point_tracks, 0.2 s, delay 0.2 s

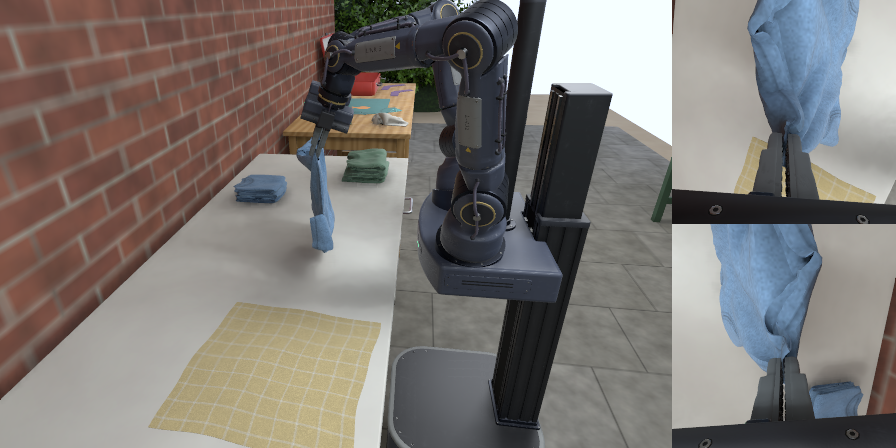R -48 -256 1199, -31 85 43, -95 -28 -14, 2. L -49 -174 1037, -31 79 53, 95 28 13, 3. Base. Camera 1457, -3 -89 -46
0: (330.8, 87.1, 1.147)
1: (321.3, 131.2, 1.201)
2: (313.6, 128.7, 1.198)
10: (329.6, 102.8, 0.974)
11: (318.9, 151.5, 1.039)
12: (309.7, 148.5, 1.036)
base: (0.000, 0.000, 0.000)

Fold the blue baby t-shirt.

0: (338.3, 82.6, 1.156)
1: (326.2, 125.8, 1.209)
2: (319.6, 123.0, 1.208)
10: (324.3, 97.7, 0.983)
11: (312.1, 145.9, 1.047)
12: (304.3, 142.6, 1.047)
